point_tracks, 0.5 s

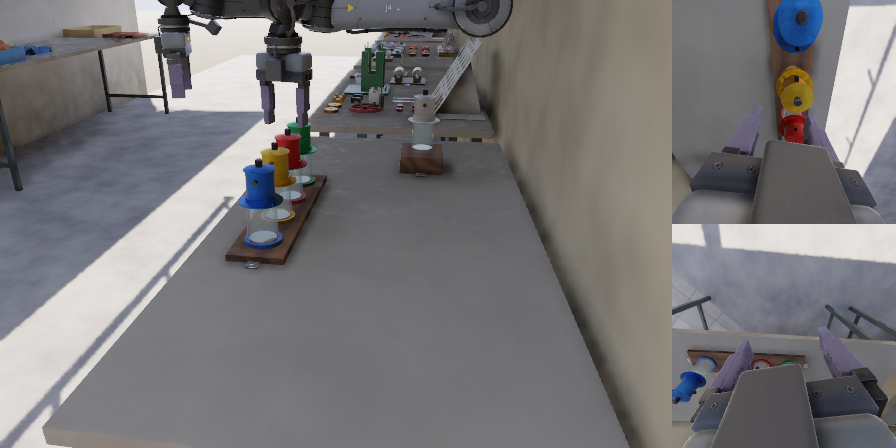R -351 -309 1248, 0 91 41, -10 -41 91, 94. L -97 -204 1058, 0 91 41, -93 -15 32, 60. Base. Camera 469, 0 -91 -41
0: (174.7, 31.9, 1.199)
1: (177.2, 92.1, 1.197)
2: (184.7, 83.1, 1.300)
10: (282.8, 52.9, 1.008)
11: (266.5, 115.7, 1.070)
12: (304.0, 119.3, 1.045)
base: (0.000, 0.000, 0.000)

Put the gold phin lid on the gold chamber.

0: (174.9, 31.9, 1.199)
1: (177.4, 92.1, 1.197)
2: (184.9, 83.0, 1.300)
10: (306.8, 45.8, 1.008)
11: (289.2, 109.1, 1.070)
12: (327.3, 112.4, 1.044)
